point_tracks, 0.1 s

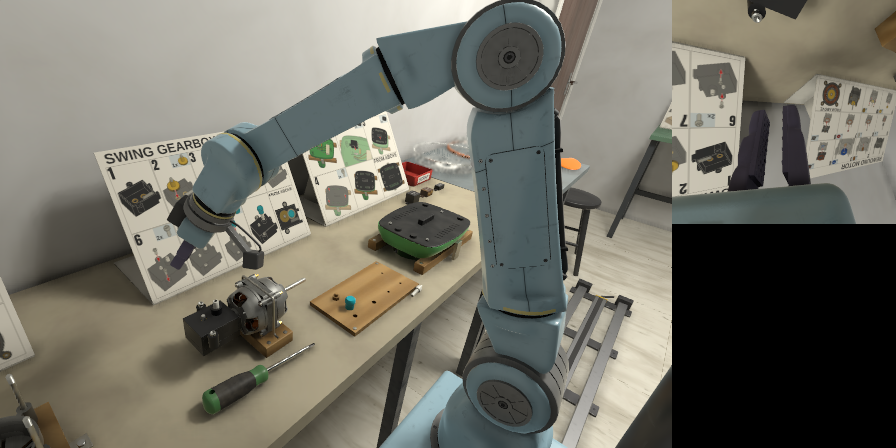R -237 53 582, -58 70 41, -8 45 -89, 14. Base. Camera 509, 7 -88 -47
0: (215.0, 200.5, 0.533)
1: (184.3, 252.0, 0.597)
2: (174.5, 263.8, 0.567)
base: (0.000, 0.000, 0.000)

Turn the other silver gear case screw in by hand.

0: (215.2, 197.8, 0.546)
1: (184.8, 255.5, 0.600)
2: (180.4, 267.6, 0.570)
